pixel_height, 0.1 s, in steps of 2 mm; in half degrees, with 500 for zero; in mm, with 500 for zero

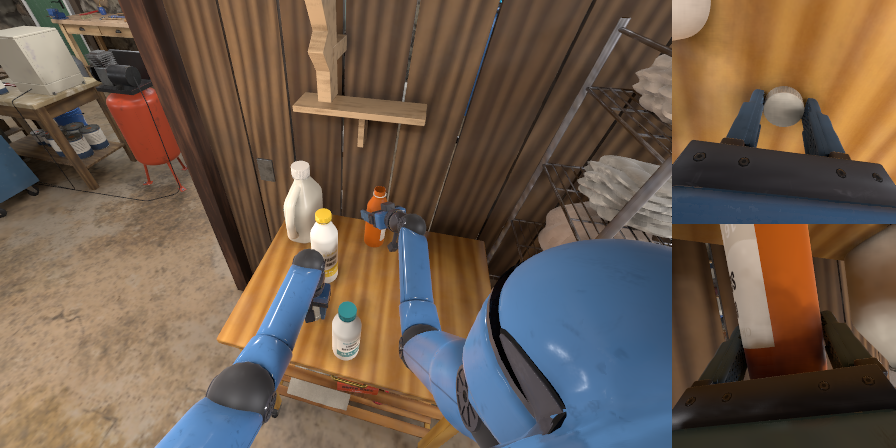R 135 655 747, -31 47 83, -93 0 -36, 78. L -64 776 437, 0 100 0, -99 0 16, 45. Camera 1641, 0 69 72, 100 0 0

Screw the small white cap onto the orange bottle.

R375210493500500500459 L313311433500500500458
